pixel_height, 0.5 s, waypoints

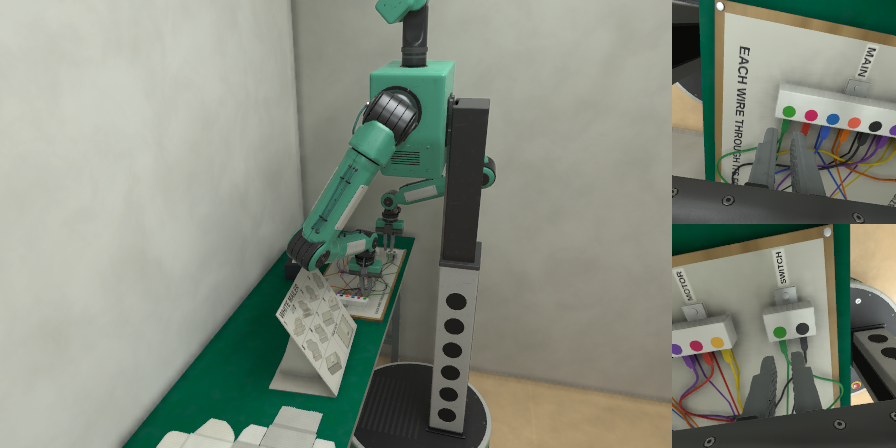R 194 937 1845, -4 99 -10, 96 1 -27, 15. L 82 938 1523, 3 99 12, -96 0 28, 13. Base. Camera 990, -1 41 91, 100 3 0

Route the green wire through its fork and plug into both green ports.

R389221166508500497550 L374273140492500503552 B500500500
